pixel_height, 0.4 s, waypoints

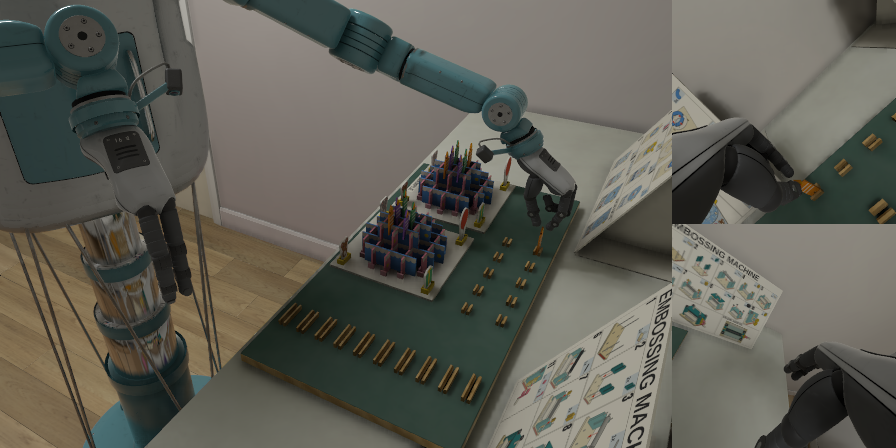R -194 381 504, 0 100 0, 48 0 -88, 96, tips 15 -12 123, 21 106 124, 4 106 125. L 362 620 898, 0 100 0, -86 0 52, 1, tips 15 -35 124, 16 -58 126, 7 -44 74. Base. Camera 710, -1 56 83, 100 3 0

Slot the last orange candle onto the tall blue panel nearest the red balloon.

R162255329 L542228075t500500500i500500500m500500500
